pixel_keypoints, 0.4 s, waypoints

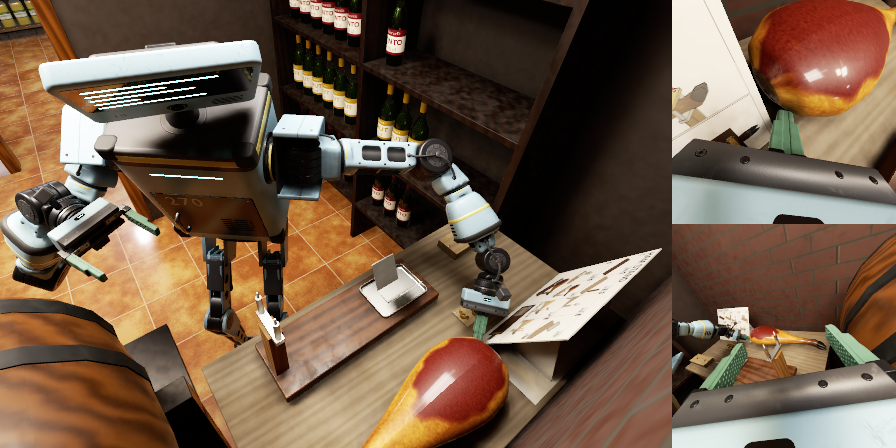R -379 49 670, 88 43 -21, -46 64 -61, 110. L 370 299 963, -19 98 -2, -97 -19 16, 0. Base. Camera 942, 1 -71 -70

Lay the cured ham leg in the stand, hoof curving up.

R243498498318506498261580498 L643616481629682481639686480 B500500498
